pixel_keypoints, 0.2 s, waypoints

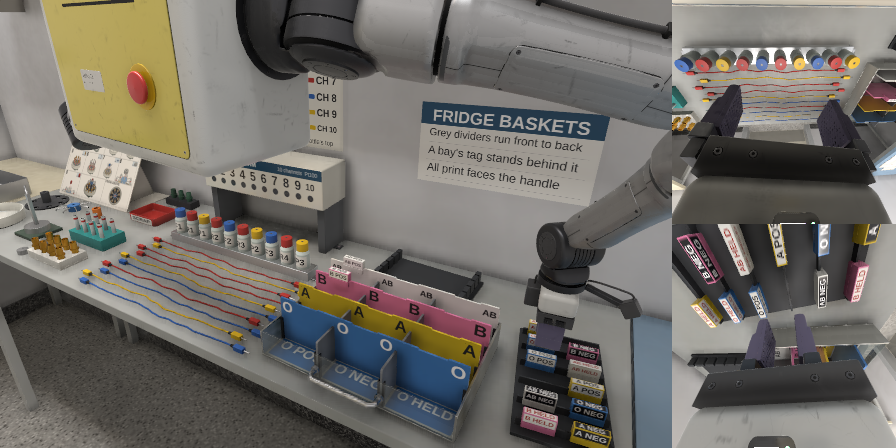R 363 189 758, 1 91 42, -43 38 -82, 27. L -254 -197 1161, 9 90 42, 75 21 -62, 94. Base. Camera 609, -1 -91 -41

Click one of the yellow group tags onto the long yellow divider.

R759594469741672472742698471 L394317500 B500500500
